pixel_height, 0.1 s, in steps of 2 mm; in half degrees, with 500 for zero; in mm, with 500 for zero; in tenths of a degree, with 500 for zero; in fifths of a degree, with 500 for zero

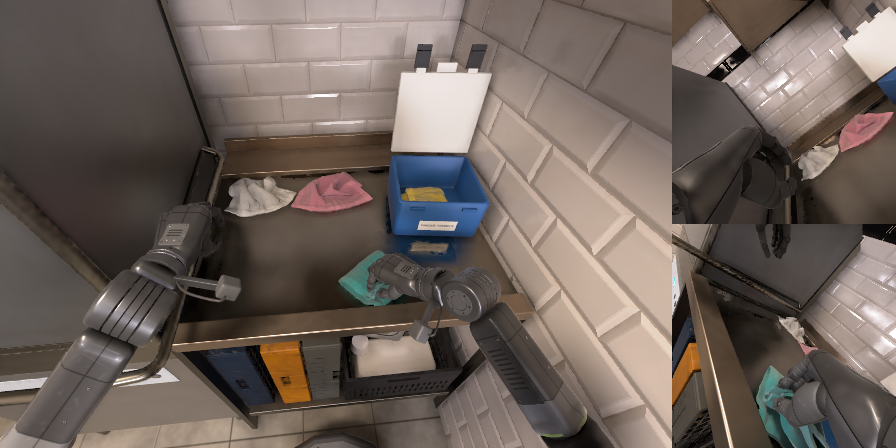R 87 563 346, -23 95 22, -69 -32 65, 3, tips 15 36 124, 21 54 127, 2 54 126, -12 45 121, -27 49 109. L -224 403 371, -1 79 62, 1 62 -79, 18, tips 15 -30 124, 21 -63 125, 4 -64 125, -12 -64 122, -28 -66 109. Base. Head -6 46. Camera 1476, 0 72 70, 100 0 0

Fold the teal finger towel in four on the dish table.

R374291452498502498497t505537481i499475488m503487493r501497499l500500500 L216231536500500500499t500500500i500500500m500500500r500500500l500500500 B500500500 E500500
